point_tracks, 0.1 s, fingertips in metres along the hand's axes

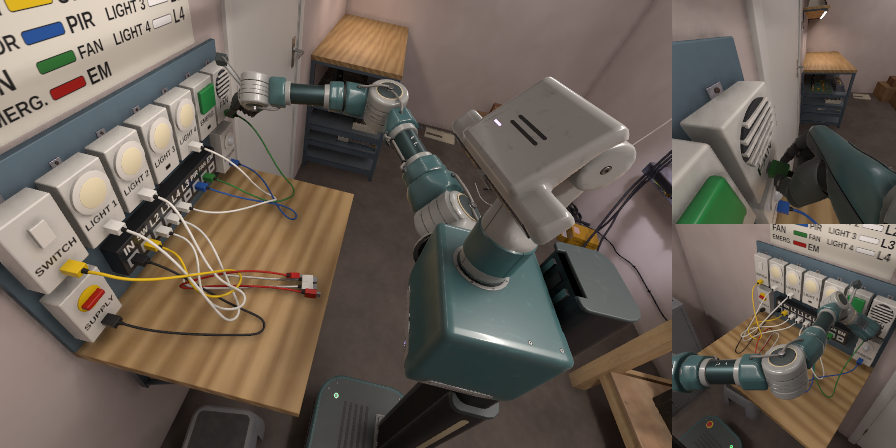R -315 -338 954, -71 33 62, 29 -66 69, 5, tips 14 37 123, 14 68 126, 7 45 63, -10 43 56, -22 42 51. Base. Camera 738, 15 -69 -71
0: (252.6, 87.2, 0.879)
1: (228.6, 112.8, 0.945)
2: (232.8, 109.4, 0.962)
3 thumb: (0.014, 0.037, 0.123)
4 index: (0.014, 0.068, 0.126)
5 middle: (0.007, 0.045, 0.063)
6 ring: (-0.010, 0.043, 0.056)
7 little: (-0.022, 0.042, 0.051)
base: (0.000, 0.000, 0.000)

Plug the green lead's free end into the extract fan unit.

0: (253.6, 86.5, 0.885)
1: (229.7, 111.7, 0.951)
2: (233.0, 109.0, 0.965)
3 thumb: (0.019, 0.069, 0.107)
4 index: (0.022, 0.028, 0.107)
base: (0.000, 0.000, 0.002)
